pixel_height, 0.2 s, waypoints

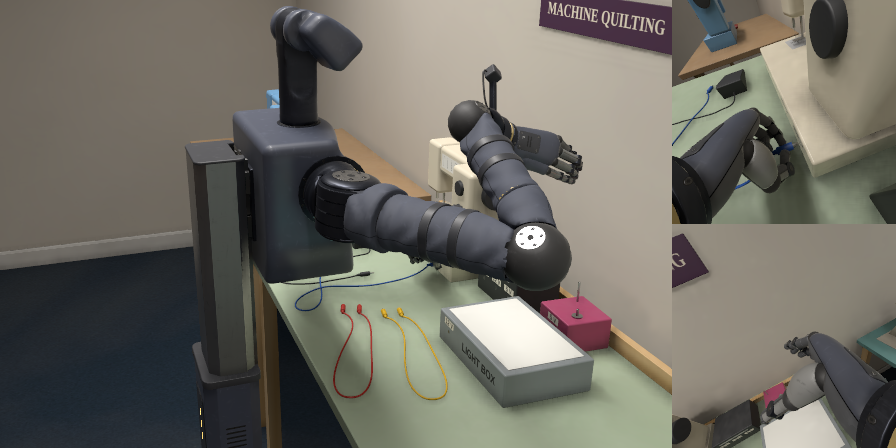R 380 415 1396, 30 57 76, 93 0 -37, 96, tips 15 -12 123, 21 106 124, 4 106 125, -13 107 122, -28 104 102. L 256 864 1903, 37 92 12, 31 0 -95, 1, tips 18 -35 106, 19 -56 108, 6 -45 62, -10 -43 56, -22 -42 51. Base. Camera 894, 0 36 93, 100 1 0

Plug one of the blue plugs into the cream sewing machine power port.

R542158479 L436265031501501498499t501491495i501507496m500500500r501500500l501501501 B500500500
